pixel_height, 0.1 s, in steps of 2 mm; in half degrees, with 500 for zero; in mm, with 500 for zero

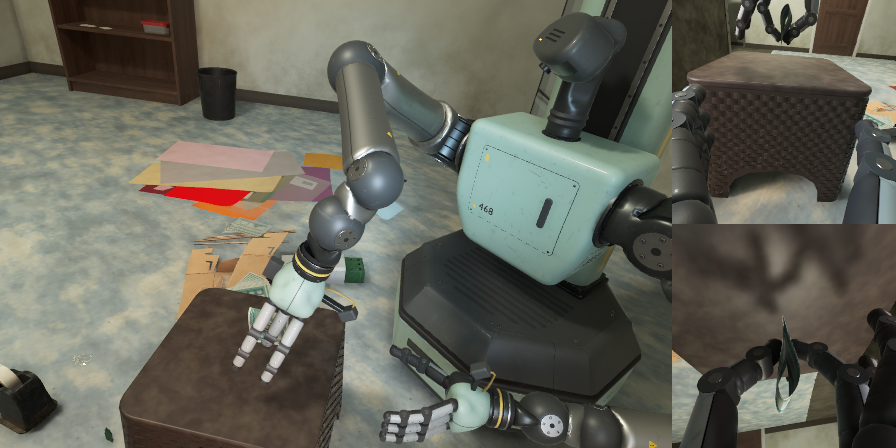R -62 509 489, -38 92 -1, -20 -10 -97, 0, tips 0 -8 144, 23 78 145, 0 9 144, -23 78 145. L 147 575 454, -98 1 19, 19 0 98, 126, tips 0 76 145, 23 -74 147, 0 -74 147, -23 -74 147. Camera 841, 4 51 86, 100 -8 0

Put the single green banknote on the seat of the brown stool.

R270340159503500503500t500508497i500500500m500490496r500501500 L395386133500500500500
